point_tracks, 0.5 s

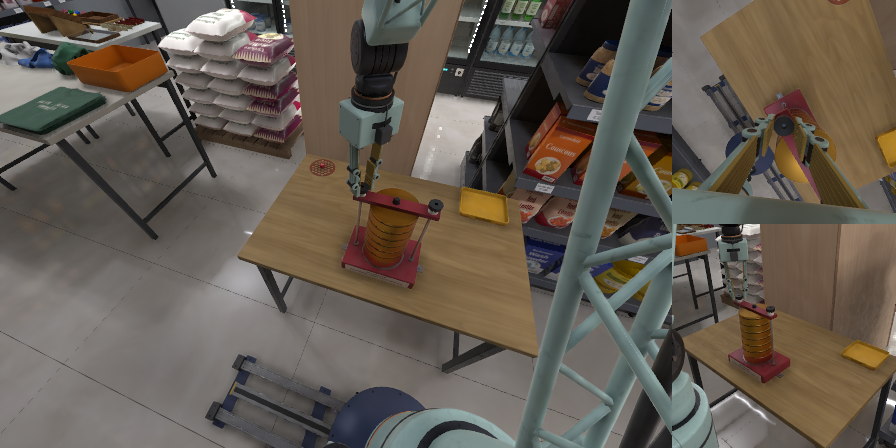R 76 -114 723, 0 61 79, 83 -44 34, 37. Base. Camera 854, 0 -62 -79
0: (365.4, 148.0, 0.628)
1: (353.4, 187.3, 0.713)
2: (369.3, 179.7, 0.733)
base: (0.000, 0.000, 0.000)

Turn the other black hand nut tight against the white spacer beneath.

0: (365.4, 147.9, 0.627)
1: (351.9, 187.9, 0.710)
2: (370.8, 179.0, 0.733)
